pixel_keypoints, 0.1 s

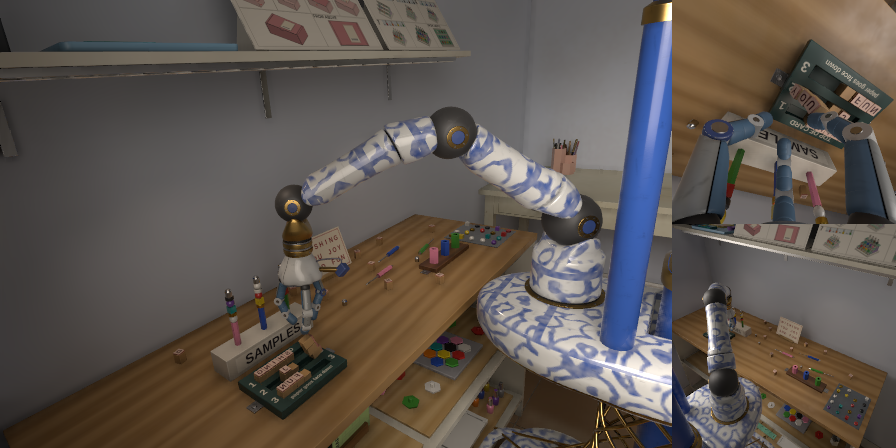R -67 201 865, 6 96 28, -67 24 -70, 39, tips 0 -24 146, 26 25 147, -20 12 146. Base. Camera 546, -9 -94 -32

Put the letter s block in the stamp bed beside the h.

R482542564495609559478622569t500501500i496486500m500500500 B500500499
